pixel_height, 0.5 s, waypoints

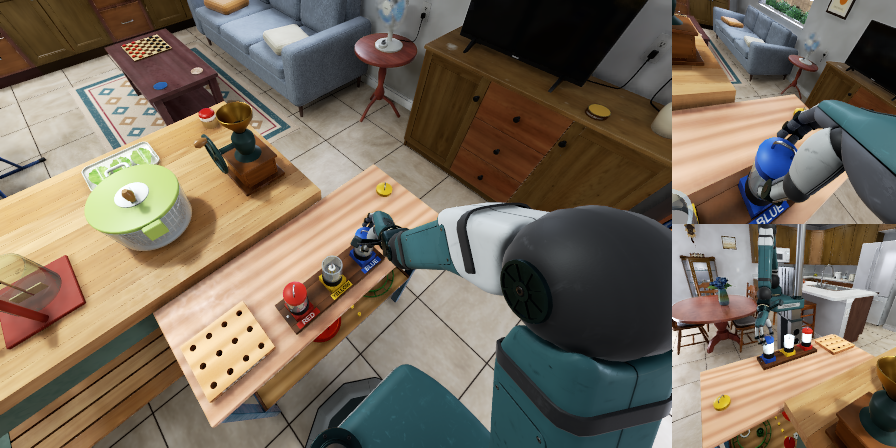R 81 669 393, -34 93 12, 25 -3 97, 61, tips 15 9 124, 25 84 126, 6 85 125. Base. Head 50 57. Camera 805, 0 84 54, 100 0 0

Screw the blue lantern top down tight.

R364236136514407421501t501499500i499500500m500500500 B500500500
